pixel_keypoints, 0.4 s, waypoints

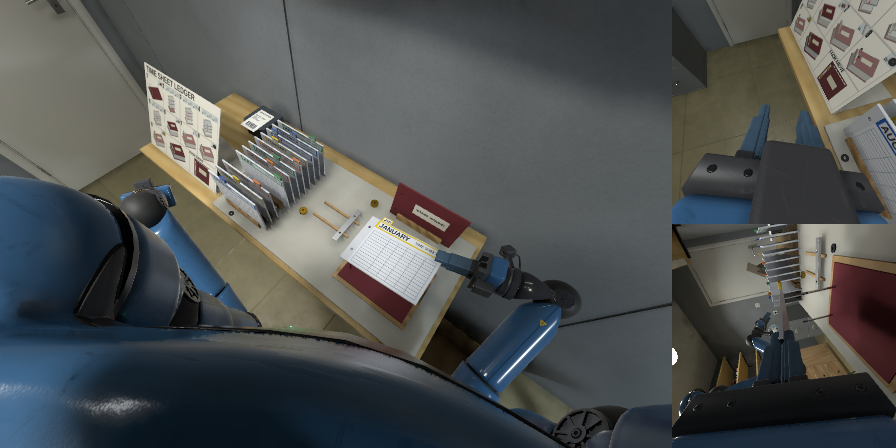R 246 80 592, -87 -31 39, 16 57 81, 4. L -484 -83 672, -50 -26 82, 85 -31 42, 36. Base. Head 17 60. Camera 741, 0 -50 -86

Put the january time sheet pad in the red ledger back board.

R653588559600556558598561547 L314465500 B500500500
